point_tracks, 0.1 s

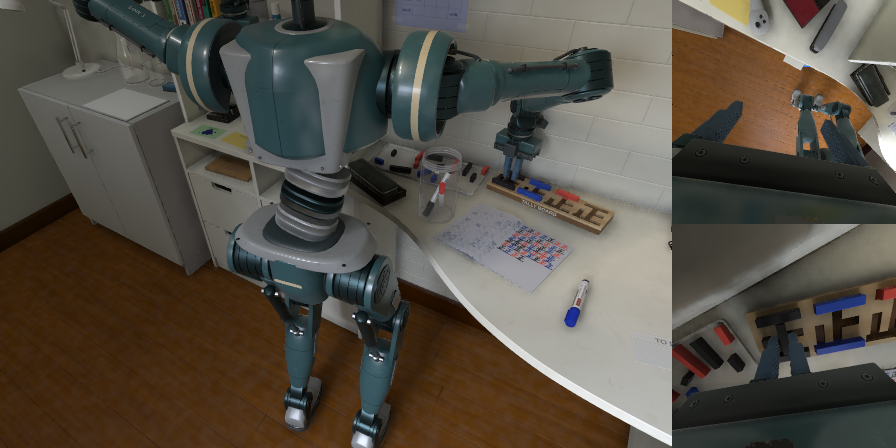R 499 -143 1258, 6 78 63, 70 42 -58, 14. L -247 -427 1185, 5 78 63, 92 20 -33, 110. Base. Camera 756, -5 -78 -63
0: (518.3, 135.1, 1.183)
1: (504.4, 170.8, 1.269)
2: (515.6, 175.1, 1.248)
10: (234.3, 16.3, 1.109)
11: (264.2, 66.2, 1.164)
12: (222.8, 62.1, 1.206)
base: (0.000, 0.000, 0.000)

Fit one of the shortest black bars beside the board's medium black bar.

0: (515.8, 131.0, 1.181)
1: (501.9, 167.1, 1.266)
2: (513.1, 171.3, 1.246)
